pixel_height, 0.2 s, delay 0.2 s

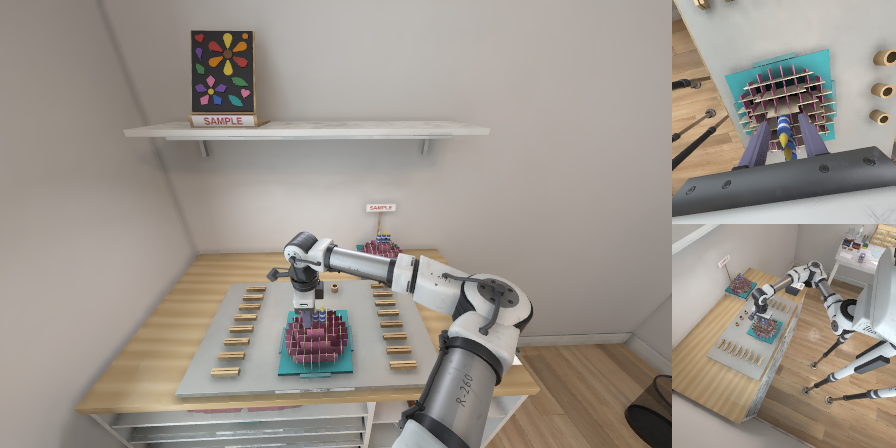R -76 523 416, 0 100 0, -4 0 100, 40. Base. Camera 653, 0 49 87, 100 0 0

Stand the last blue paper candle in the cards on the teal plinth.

R307314134500500500501 B500500500
